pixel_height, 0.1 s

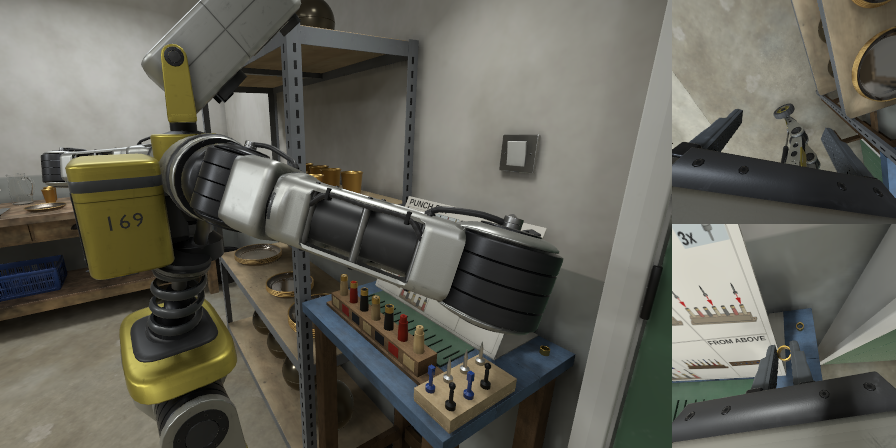R 361 350 614, 53 74 41, 61 0 -79, 18. L -454 338 1020, 0 100 0, 100 0 -8, 110. Base. Camera 482, 0 28 96, 100 2 0

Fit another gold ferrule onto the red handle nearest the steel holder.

R491296145500509500482 L195239144 B500500500
